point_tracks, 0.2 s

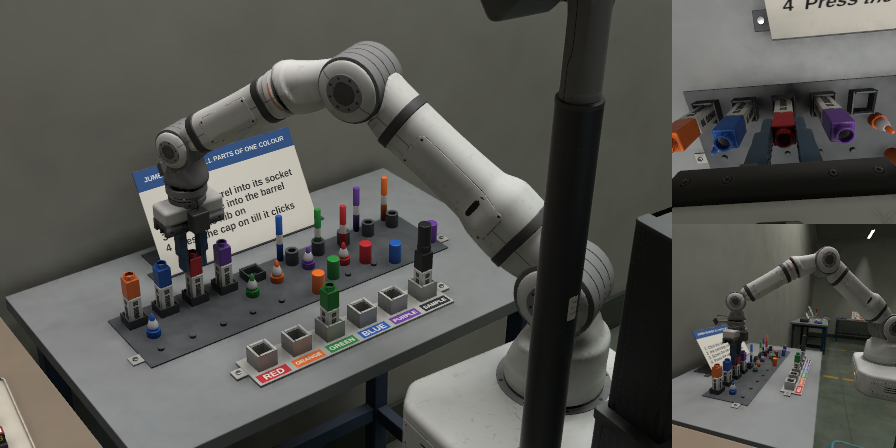R -248 63 1823, 1 87 49, 80 -30 51, 23. Base. Camera 1036, -1 -87 -49
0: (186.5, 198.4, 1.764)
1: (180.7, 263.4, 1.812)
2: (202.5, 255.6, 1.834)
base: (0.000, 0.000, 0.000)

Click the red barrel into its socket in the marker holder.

0: (185.8, 184.7, 1.749)
1: (186.0, 248.5, 1.803)
2: (196.2, 244.9, 1.814)
